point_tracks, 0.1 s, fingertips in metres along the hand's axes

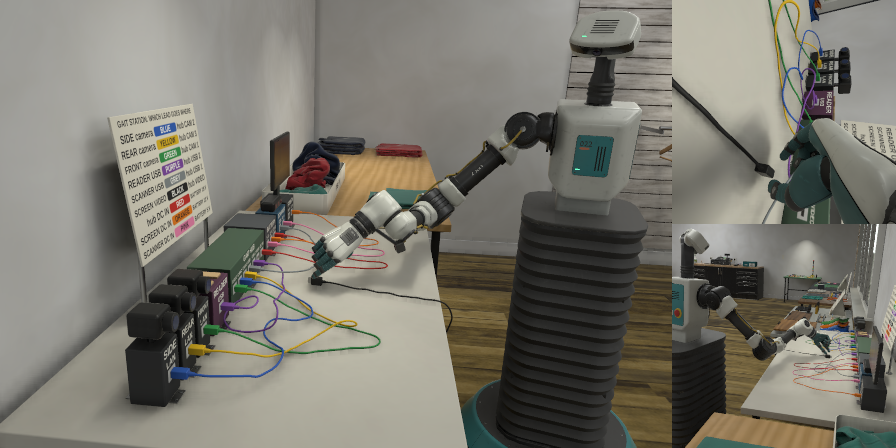R -40 118 1309, -62 62 48, -42 25 -87, 17, tips 15 25 124, 15 69 125, 6 44 74, -10 40 66, -22 39 60. Base. Camera 1325, 2 -96 -28
0: (349.5, 241.2, 1.251)
1: (322.3, 268.0, 1.325)
2: (315.7, 272.8, 1.293)
3 thumb: (0.015, 0.025, 0.124)
4 index: (0.015, 0.069, 0.125)
5 middle: (0.006, 0.044, 0.074)
6 ring: (-0.010, 0.040, 0.066)
7 little: (-0.022, 0.039, 0.060)
base: (0.000, 0.000, 0.000)

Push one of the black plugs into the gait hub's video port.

0: (350.6, 243.5, 1.264)
1: (321.1, 270.8, 1.330)
2: (316.3, 276.0, 1.296)
4 index: (0.015, 0.070, 0.126)
7 little: (-0.021, 0.039, 0.060)
